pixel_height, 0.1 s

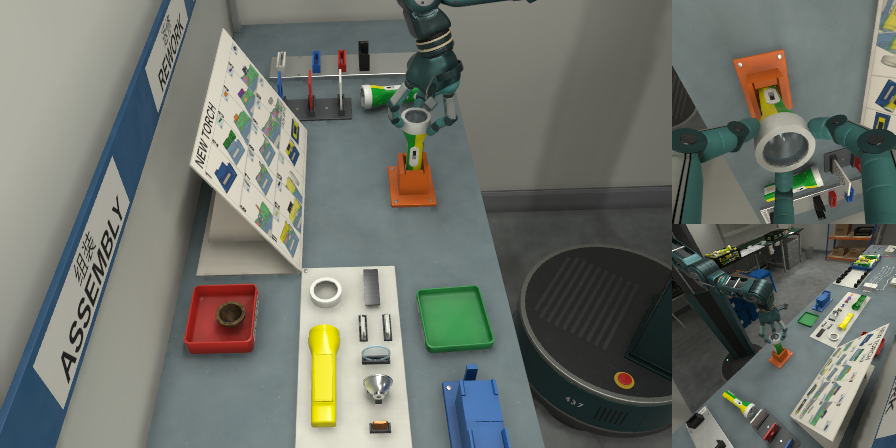R 127 703 956, -18 97 15, -75 -24 62, 51, tips 0 -34 152, 29 17 152, -29 17 152. Base. Camera 878, -2 72 70, 100 3 0

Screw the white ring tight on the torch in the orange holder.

R415117175500560500485t500521492i477487490m526485488 B500500500
